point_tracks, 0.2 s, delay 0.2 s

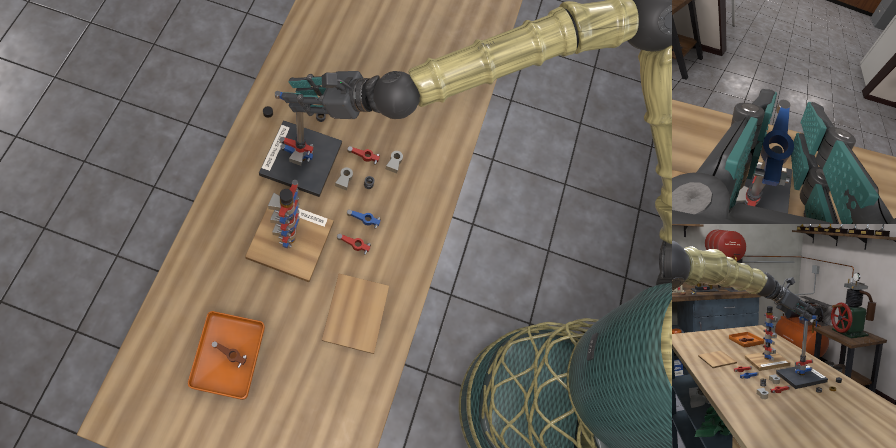R -78 -266 1259, -83 -12 55, 36 -86 35, 26. Camera 1364, 4 -37 -93
0: (345.9, 94.2, 1.192)
1: (293.0, 102.8, 1.251)
2: (301.5, 85.3, 1.267)

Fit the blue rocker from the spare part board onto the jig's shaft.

0: (344.3, 112.8, 1.256)
1: (296.3, 115.4, 1.319)
2: (299.8, 108.1, 1.326)
